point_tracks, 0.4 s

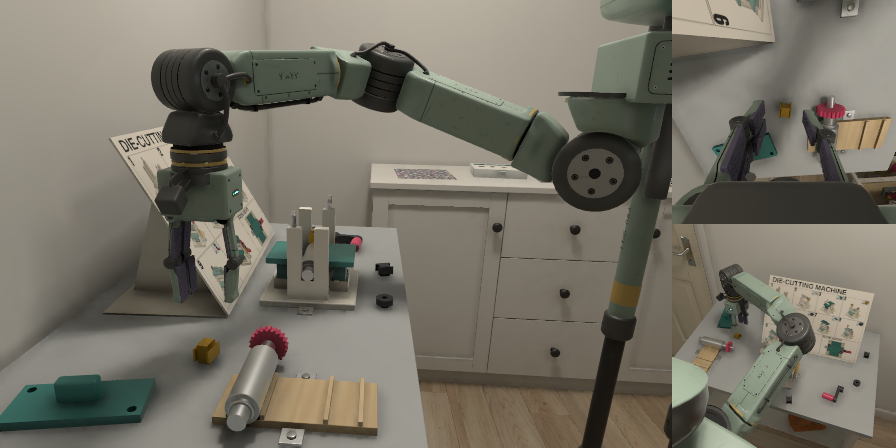R -161 76 597, -1 96 28, 99 6 -16, 48. Base. Camera 1118, 2 -96 -28
0: (200.6, 190.3, 0.564)
1: (181.5, 281.7, 0.603)
2: (232.8, 286.1, 0.592)
base: (0.000, 0.000, 0.000)

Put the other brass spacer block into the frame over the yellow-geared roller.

0: (196.4, 219.3, 0.553)
1: (178.1, 309.3, 0.595)
2: (227.8, 316.9, 0.578)
